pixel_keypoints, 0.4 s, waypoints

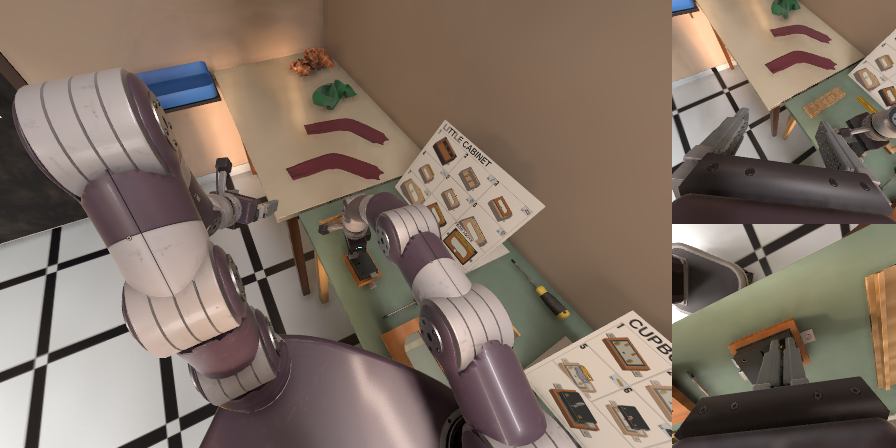R 53 91 931, 0 60 80, -21 -78 58, 8. L -201 -57 723, 17 -20 96, 96 25 -12, 94. Base. Camera 861, 0 -59 -81

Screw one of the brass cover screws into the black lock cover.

R518509499514544503518538495 L392475500439472500397456500 B500500500
